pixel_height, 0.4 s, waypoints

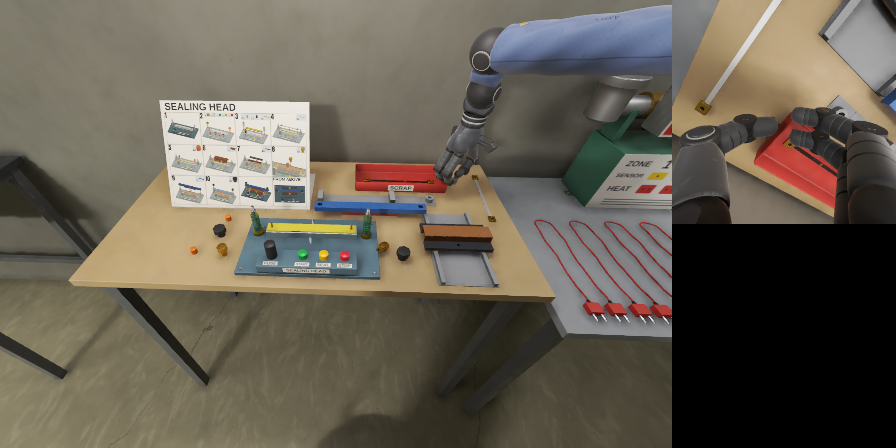R 361 521 747, -1 100 1, -84 0 -54, 14, tips 0 -19 158, 15 18 160, -15 18 160. Base. Head -4 43. Camera 573, 0 69 72, 100 0 0

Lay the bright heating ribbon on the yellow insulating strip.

R482188034499560500499t500500500i500500500m500500500 B500500500
